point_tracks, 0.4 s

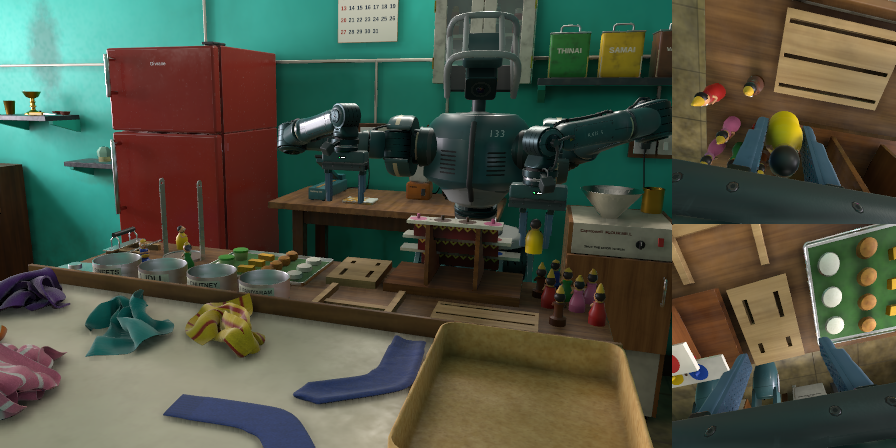R 23 -69 1491, -1 98 22, -94 -8 33, 75. L 417 37 1214, -1 98 21, -93 -9 37, 35. Base. Camera 475, 1 -98 -22
0: (344.5, 149.9, 1.465)
1: (361.6, 197.7, 1.476)
2: (326.9, 195.3, 1.507)
10: (538.0, 183.9, 1.188)
11: (519.7, 239.1, 1.224)
12: (547.2, 241.7, 1.204)
base: (0.000, 0.000, 0.000)

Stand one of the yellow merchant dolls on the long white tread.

0: (344.6, 150.0, 1.465)
1: (361.6, 197.7, 1.476)
2: (326.9, 195.3, 1.507)
10: (514.7, 155.3, 1.252)
11: (500.1, 208.8, 1.286)
12: (521.3, 210.3, 1.270)
base: (0.000, 0.000, -0.001)
